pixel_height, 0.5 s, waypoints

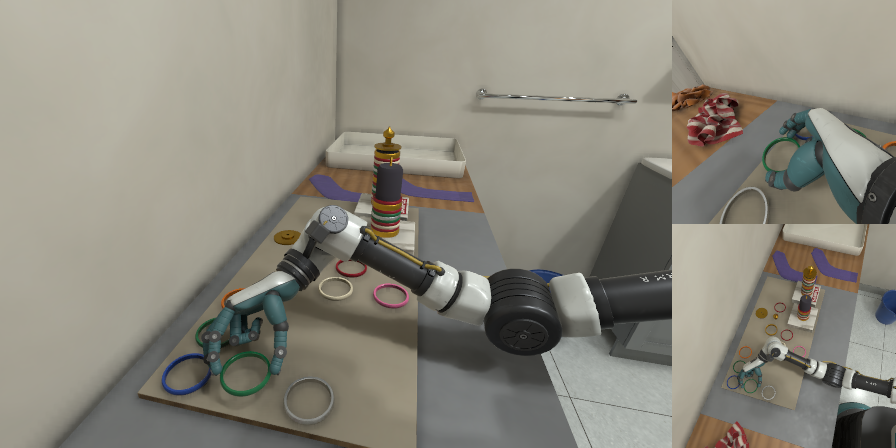R -117 386 330, 1 63 -78, -99 -10 -9, 63, tips 16 8 124, 24 85 126, 6 86 125, -10 41 62, -21 40 56. Base. Camera 438, 1 45 89, 100 -2 0

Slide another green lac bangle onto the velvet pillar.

R284287122500510500485t500503500i500500500m500496499r500500500l500500500 B500500500
